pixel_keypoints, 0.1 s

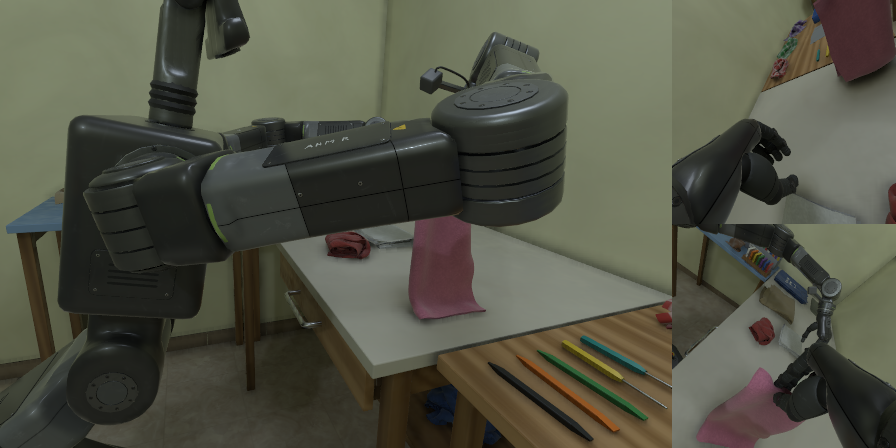R 183 -73 688, -5 95 32, -28 -32 90, 1, tips 14 36 124, 21 52 126, 5 52 126, -12 47 122, -28 49 109. L 198 -47 1006, 4 98 21, -82 -9 56, 28, tips 15 -25 124, 21 -68 125, 4 -69 125, -12 -69 122, -28 -71 109. Base. Camera 1139, 4 -96 -26

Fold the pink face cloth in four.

R604347523597448526593445518t505531485i498478490m500490494r500500500l500500500 L573404500564471502583473498t500501500i500500500r500500500l500500500
